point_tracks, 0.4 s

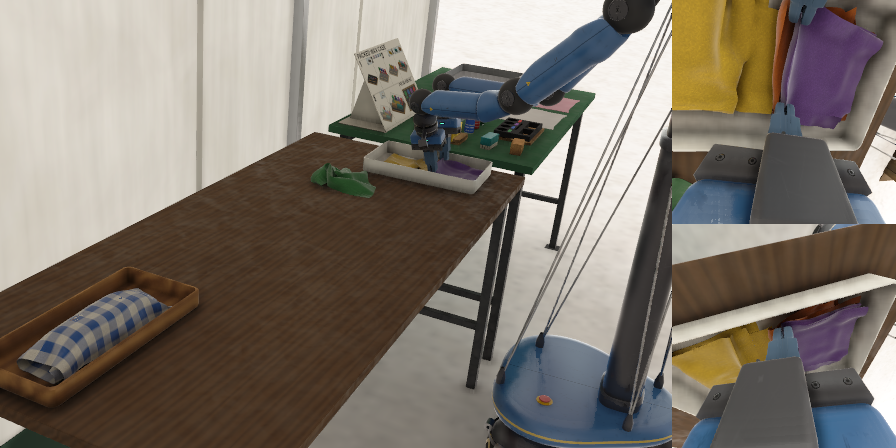R 346 -216 2558, 3 98 21, 91 7 -42, 2. L 296 -174 2453, 20 81 55, 90 7 -43, 2. Base. Camera 1632, 7 -92 -40
0: (443.4, 117.5, 2.532)
1: (440.0, 155.1, 2.562)
2: (446.7, 155.3, 2.553)
10: (426.1, 131.7, 2.387)
11: (435.0, 166.2, 2.448)
12: (428.1, 165.9, 2.458)
base: (0.000, 0.000, 0.000)

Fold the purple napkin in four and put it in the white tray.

0: (438.3, 116.0, 2.538)
1: (429.1, 153.4, 2.576)
2: (447.6, 154.0, 2.550)
10: (420.9, 130.2, 2.394)
11: (436.1, 164.8, 2.446)
12: (416.9, 164.1, 2.473)
